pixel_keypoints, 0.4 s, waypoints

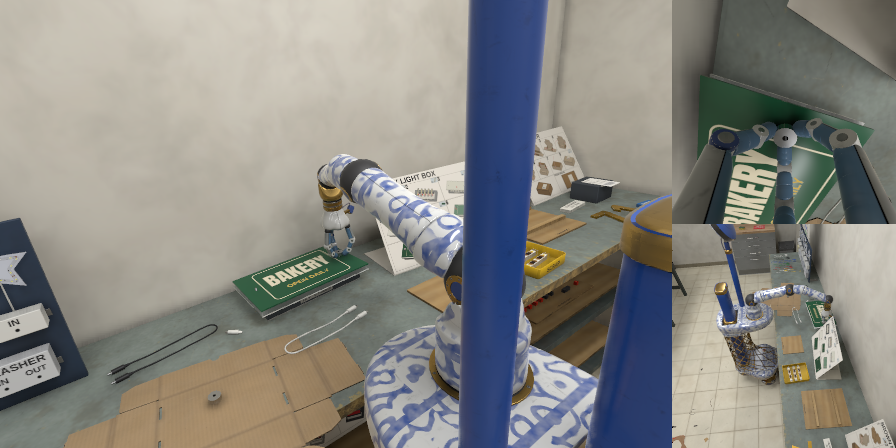R 6 89 1201, 10 92 37, 40 31 -86, 21, tips 0 -18 146, 18 10 146, -14 9 146. Base. Camera 594, -10 -93 -36

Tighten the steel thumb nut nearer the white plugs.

R497488500497536502504543498t500498500i503500500m499501500 B500500500
